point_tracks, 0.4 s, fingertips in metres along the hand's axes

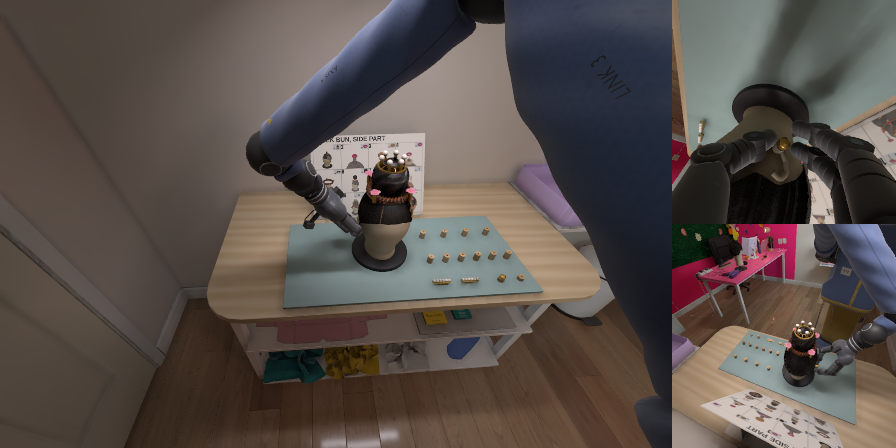R 48 11 792, 51 46 73, -53 -50 69, 17, tips 0 -20 177, 15 19 178, -15 20 178. Base. Camera 656, 0 -75 -66
0: (330.3, 206.4, 0.705)
1: (354.8, 230.0, 0.780)
2: (347.7, 223.7, 0.805)
3 thumb: (0.000, -0.020, 0.177)
4 index: (0.015, 0.019, 0.178)
5 middle: (-0.015, 0.020, 0.178)
base: (0.000, 0.000, 0.000)

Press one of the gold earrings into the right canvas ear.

0: (325.7, 207.8, 0.701)
1: (350.8, 231.4, 0.776)
2: (343.7, 224.9, 0.801)
3 thumb: (0.000, -0.021, 0.177)
